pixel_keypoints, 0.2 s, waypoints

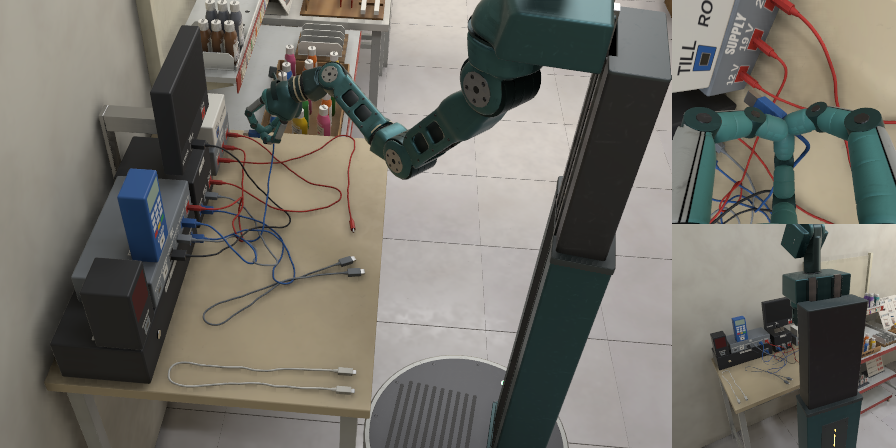R -177 -212 1854, -50 60 63, 86 43 27, 0, tips 0 -6 133, 8 5 138, -8 5 138. Base. Camera 1220, 1 -72 -69

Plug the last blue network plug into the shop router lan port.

R433312501403359500417370502t500513490i473485472m526485472 B500500500
